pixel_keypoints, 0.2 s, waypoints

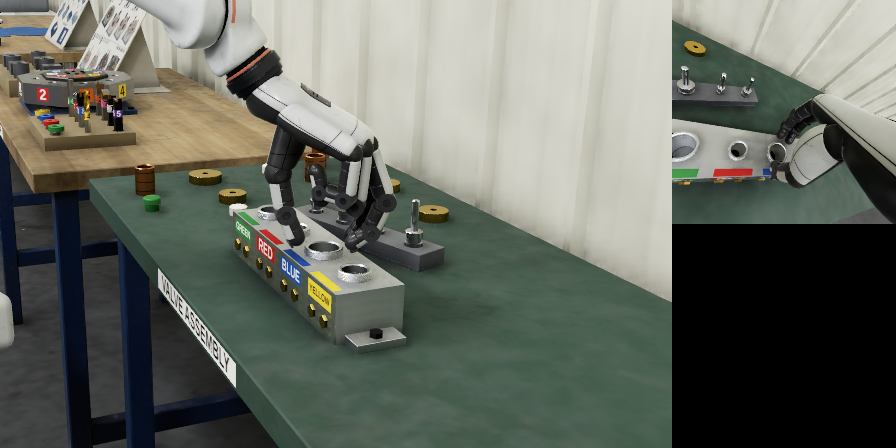R -13 9 1069, -3 95 31, 100 2 2, 46, tips 21 33 176, 33 100 178, 9 100 178, -14 58 91, -31 56 82. Base. Camera 1275, 3 -95 -31

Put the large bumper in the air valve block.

R489345505457493505517494505t500499500i500501500m500501500r500500502l501500501 B500500500
